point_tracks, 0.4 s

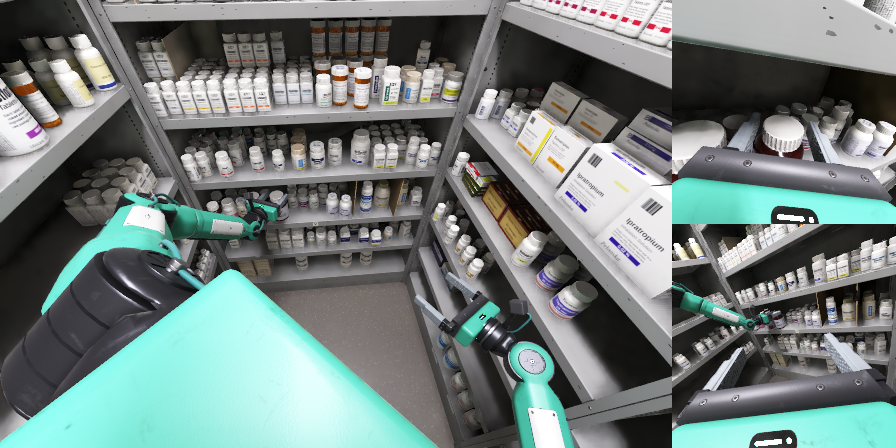R 235 153 636, -60 -53 60, 80 -32 51, 110. L -233 -112 1063, 33 -62 71, 94 24 -23, 66. Camera 809, 0 -69 -73
0: (482.8, 327.2, 0.564)
1: (417.5, 301.2, 0.602)
2: (451.4, 276.4, 0.669)
10: (259.3, 212.7, 0.978)
11: (285.4, 196.8, 1.054)
12: (265.9, 192.1, 1.073)

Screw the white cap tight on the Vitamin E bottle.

0: (483.0, 327.6, 0.563)
1: (417.7, 301.5, 0.602)
2: (451.7, 276.6, 0.668)
10: (262.7, 212.7, 0.975)
11: (285.9, 195.5, 1.056)
12: (265.4, 192.3, 1.069)
